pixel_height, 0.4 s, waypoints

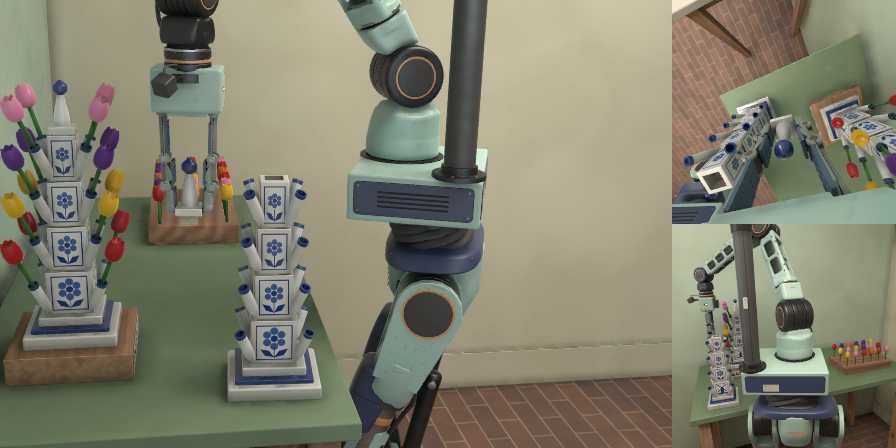R -198 337 1226, -1 100 -1, -100 -1 -4, 37. Base. Camera 643, 1 29 96, 100 -3 0

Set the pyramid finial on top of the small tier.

R247137385501495499491
